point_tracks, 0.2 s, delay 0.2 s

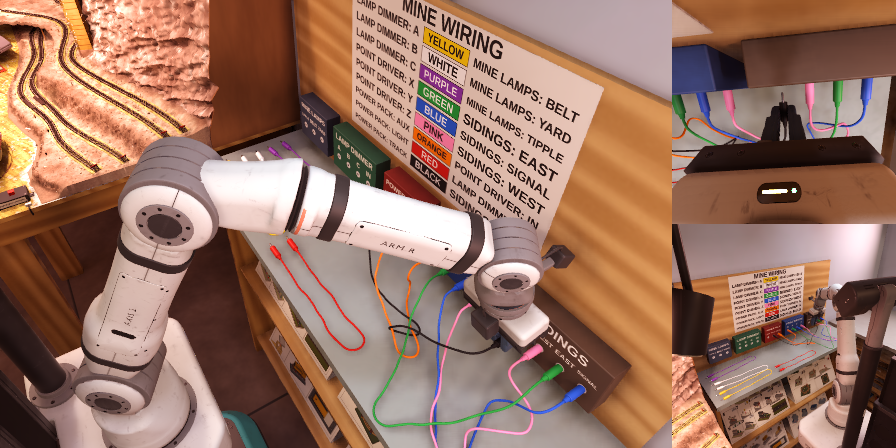R 248 170 737, 23 60 76, 52 59 -62, 11. Camera 727, -2 -72 -69
0: (503.6, 297.9, 0.646)
1: (494.1, 329.7, 0.747)
2: (509.1, 344.7, 0.728)

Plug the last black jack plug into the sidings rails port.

0: (511.9, 292.7, 0.652)
1: (503.9, 327.4, 0.750)
2: (513.7, 337.1, 0.738)
